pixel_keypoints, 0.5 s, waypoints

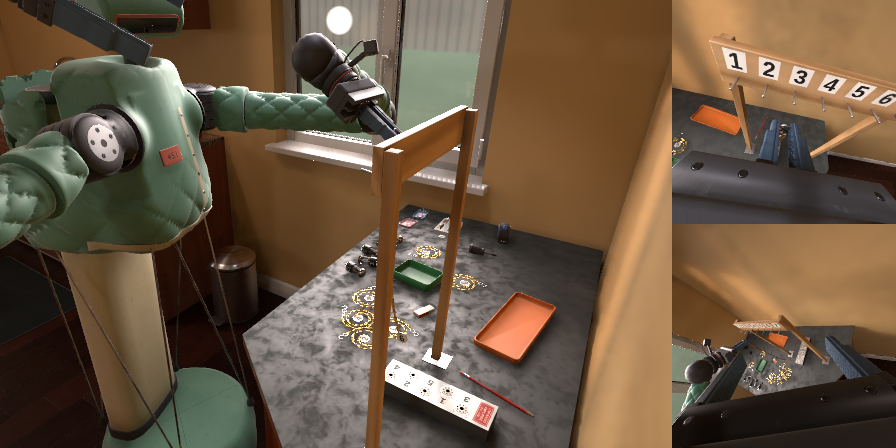R -174 -199 426, 84 38 39, -4 75 -66, 110. L 102 -162 799, 68 72 -15, -54 35 -77, 13. Camera 749, 2 -90 -43

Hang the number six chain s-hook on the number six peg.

R183107500340154500299242500 L481310404527385407533381397
